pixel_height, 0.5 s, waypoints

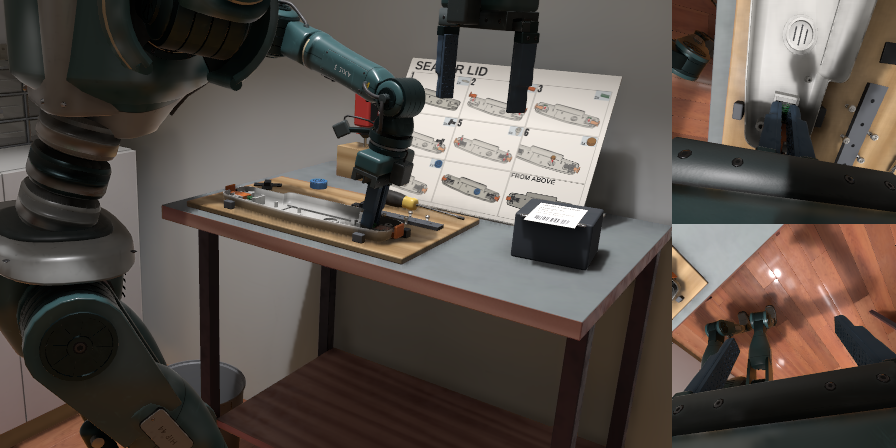R 168 96 827, 0 100 0, 51 0 -86, 110. L 73 345 1149, -16 98 12, 58 0 82, 8. Base. Camera 384, 1 30 95, 100 -4 0

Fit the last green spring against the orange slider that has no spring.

R478093289 L368221032486500481501 B501500499
